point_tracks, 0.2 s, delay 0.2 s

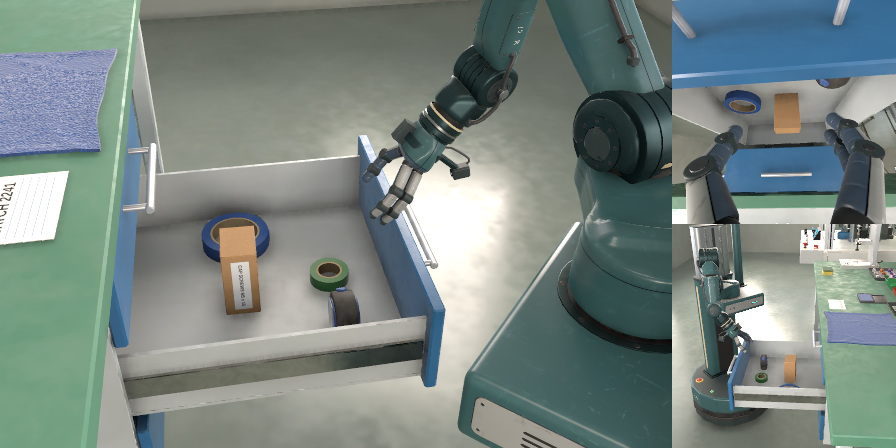R 57 -43 1041, -62 68 38, 15 59 -80, 84, tips 0 -50 122, 10 48 123, -10 48 123. Camera 751, 0 -81 -59
0: (430.2, 132.9, 0.995)
1: (367.7, 174.1, 1.082)
2: (381.6, 213.8, 1.000)
3: (0.000, -0.050, 0.122)
4: (0.010, 0.048, 0.123)
5: (-0.010, 0.048, 0.123)

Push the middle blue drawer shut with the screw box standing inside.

0: (481.2, 147.8, 1.027)
1: (411.0, 182.8, 1.108)
2: (428.3, 222.3, 1.025)
4: (0.010, 0.049, 0.123)
5: (-0.010, 0.049, 0.123)
